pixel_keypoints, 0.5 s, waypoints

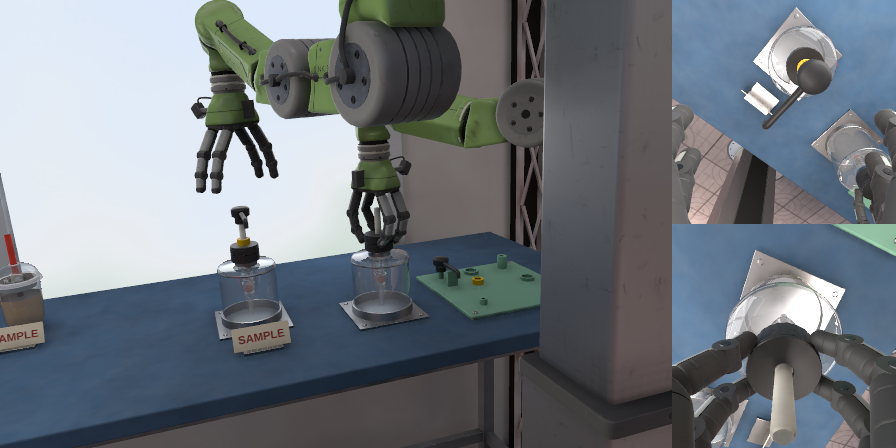R 82 23 1049, 7 97 24, 64 14 -76, 36, tips 19 -26 146, 18 26 146, -18 26 146, -18 -27 147. L -173 -82 974, 7 97 24, 55 -24 80, 126, tips 18 74 147, 18 -74 147, -18 -74 147, -18 74 147. Base. Camera 424, -7 -97 -24

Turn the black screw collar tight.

R538425501544512498539521503t500508498i500487496m500487497r500514496 L395328500 B500500500
